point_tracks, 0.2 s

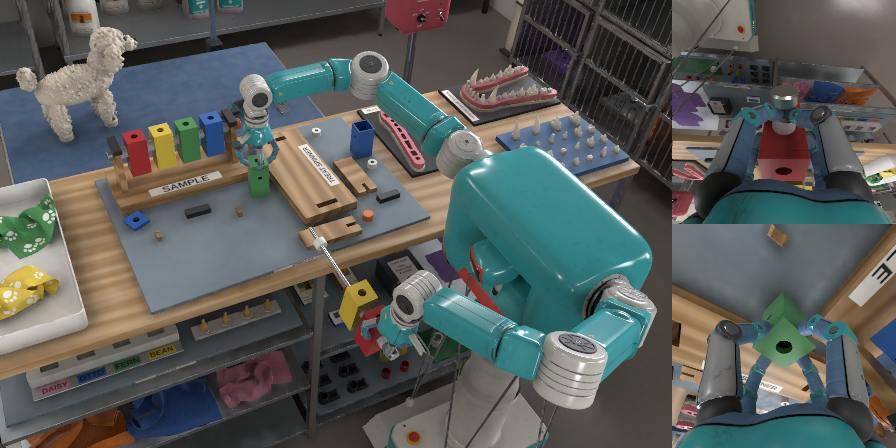R -209 -168 1811, -6 72 69, -26 -68 69, 43, tips 0 -27 122, 27 0 122, 0 29 122, -29 0 122. L 105 241 1389, -20 54 82, -25 78 -57, 36, tips 0 10 121, 10 0 123, 0 -40 122, -40 0 122. Base. Camera 1256, 6 -72 -69
0: (255.7, 122.9, 1.729)
1: (258.8, 167.2, 1.790)
2: (254.5, 152.8, 1.833)
3: (0.000, -0.027, 0.122)
4: (0.027, 0.000, 0.122)
5: (0.000, 0.029, 0.122)
6: (-0.029, 0.000, 0.122)
10: (402.6, 315.9, 1.291)
11: (383.4, 353.1, 1.373)
12: (389.1, 328.9, 1.405)
13: (0.000, 0.010, 0.121)
14: (0.010, 0.000, 0.123)
15: (0.000, -0.040, 0.122)
16: (-0.040, 0.000, 0.122)
base: (0.000, 0.000, 0.000)

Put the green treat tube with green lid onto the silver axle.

0: (255.4, 127.6, 1.740)
1: (258.3, 169.7, 1.806)
2: (255.0, 158.6, 1.839)
3: (0.000, 0.006, 0.102)
4: (-0.016, 0.001, 0.089)
5: (-0.001, -0.016, 0.090)
6: (0.015, 0.001, 0.091)
10: (402.1, 315.8, 1.290)
11: (383.4, 349.2, 1.377)
12: (387.6, 331.4, 1.401)
13: (0.002, -0.012, 0.106)
14: (-0.028, 0.008, 0.085)
15: (0.010, 0.001, 0.101)
16: (0.002, 0.005, 0.099)
